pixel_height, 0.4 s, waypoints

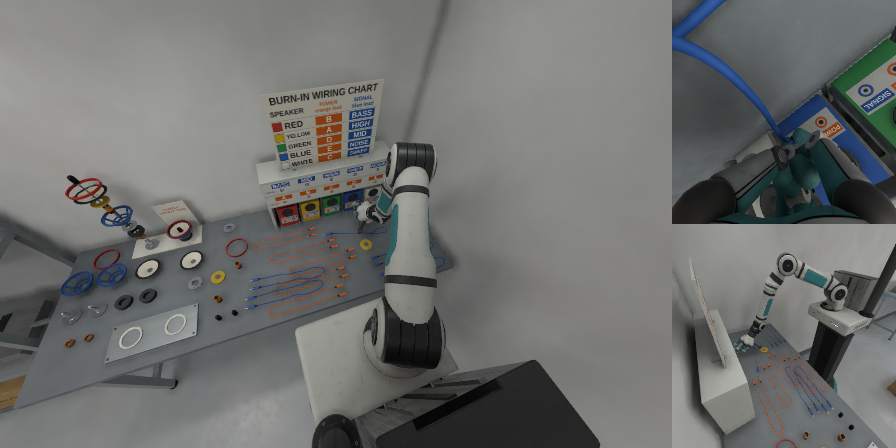R 118 883 750, -30 72 63, -14 -69 71, 38, tips 0 34 67, -12 14 90, 11 16 140, -12 24 149, 17 5 82. Base. Camera 919, 0 80 61, 100 0 0

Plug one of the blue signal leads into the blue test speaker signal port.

R358209047501501500508t500497530i517484434m508509507r496499498l478500437 B500500500
